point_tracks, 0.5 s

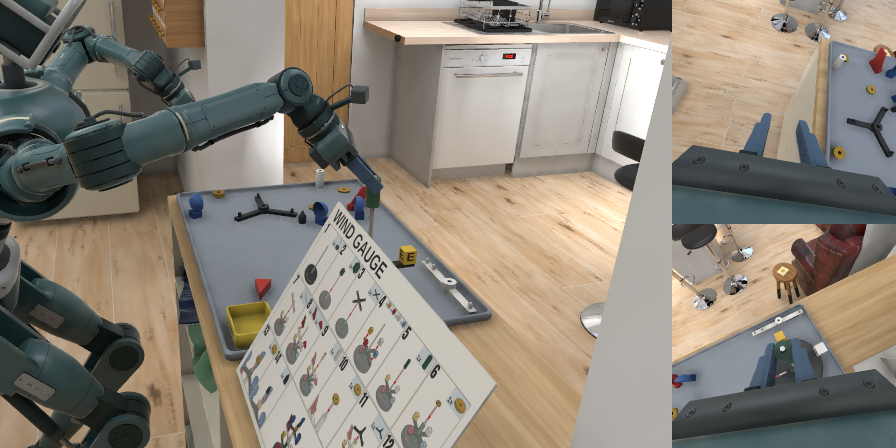R 63 -70 1107, 66 67 35, 7 41 -91, 21. L -319 -248 1679, 61 61 51, 31 40 -86, 36. Base. Camera 1450, 4 -91 -41
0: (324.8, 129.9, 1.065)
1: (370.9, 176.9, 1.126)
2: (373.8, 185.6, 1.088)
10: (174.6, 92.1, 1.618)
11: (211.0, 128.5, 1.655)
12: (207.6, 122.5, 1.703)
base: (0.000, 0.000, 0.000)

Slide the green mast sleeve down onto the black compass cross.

0: (324.3, 185.4, 1.104)
1: (368.5, 231.1, 1.156)
2: (369.8, 236.1, 1.138)
10: (175.5, 92.3, 1.618)
11: (211.8, 128.9, 1.655)
12: (208.4, 122.8, 1.703)
